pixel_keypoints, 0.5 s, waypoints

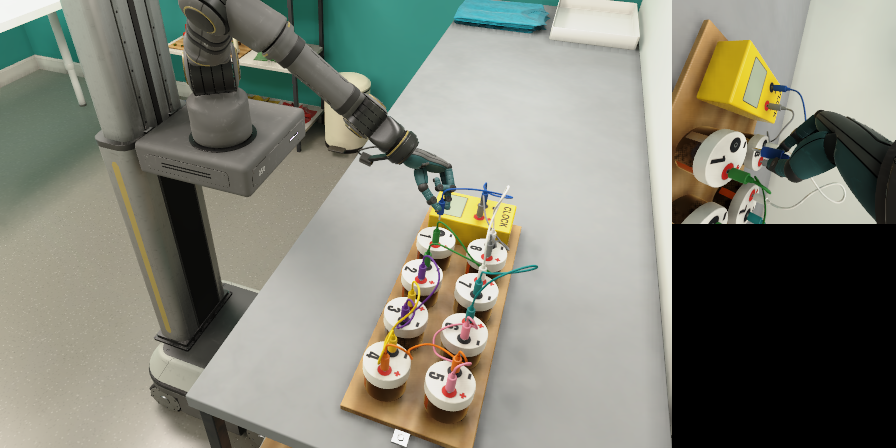R 197 -36 974, 27 96 -3, 92 -25 29, 1, tips 14 29 104, 13 47 106, 6 37 54. Base. Camera 730, -1 -78 -63

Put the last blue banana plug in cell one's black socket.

R586390512600483512608480510t500506499i501494498 B500500500
